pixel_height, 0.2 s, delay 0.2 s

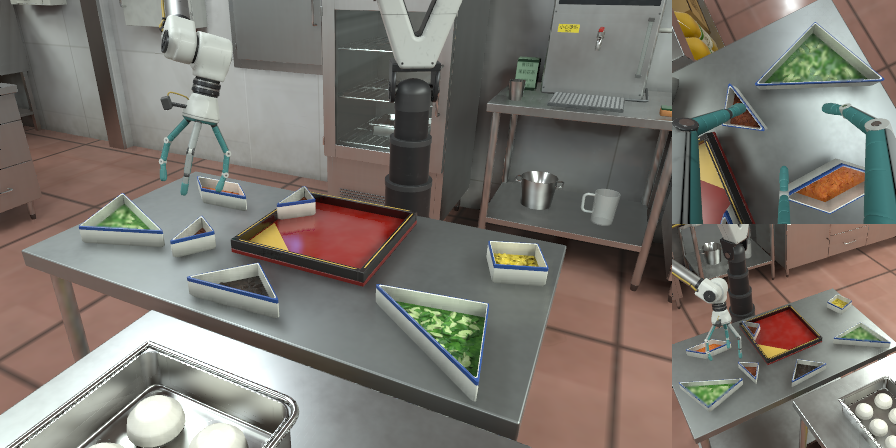R -335 428 1094, -23 94 -23, -13 20 97, 130, tips 0 -71 199, 62 36 200, -62 36 199. Base. Camera 531, 0 44 90, 100 1 0

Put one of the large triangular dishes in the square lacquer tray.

R137187104501498506501t500500500i500500500m500500500 B500500500
